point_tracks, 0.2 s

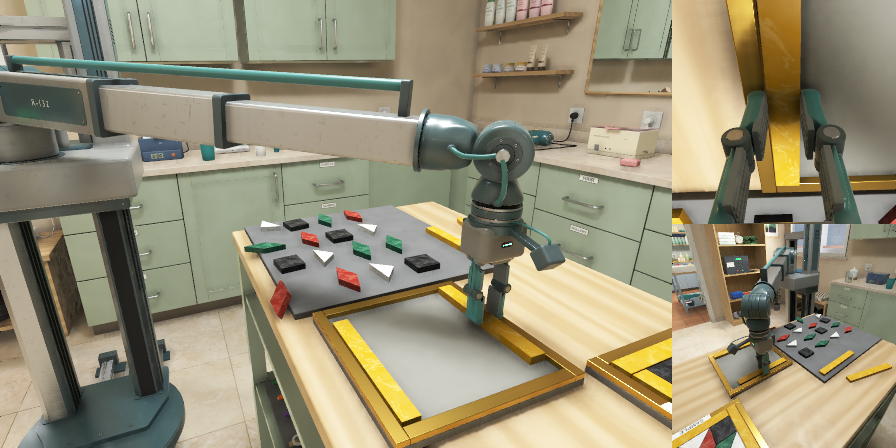R 215 122 578, 3 94 33, -93 14 -33, 23. Base. Camera 346, -3 -94 -33
0: (492.4, 229.7, 0.538)
1: (495.5, 304.2, 0.585)
2: (471.6, 310.6, 0.571)
base: (0.000, 0.000, 0.000)

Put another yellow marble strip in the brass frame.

0: (492.6, 229.7, 0.537)
1: (499.7, 303.2, 0.587)
2: (467.4, 311.8, 0.568)
